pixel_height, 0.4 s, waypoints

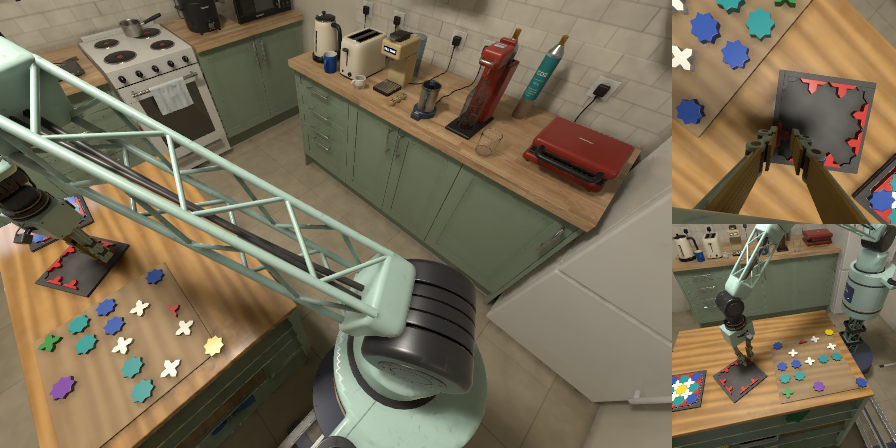R -778 766 431, 0 100 0, -97 0 23, 27. Base. Camera 821, 0 81 58, 100 0 0

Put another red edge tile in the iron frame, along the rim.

R100254045499500499489 B500500500
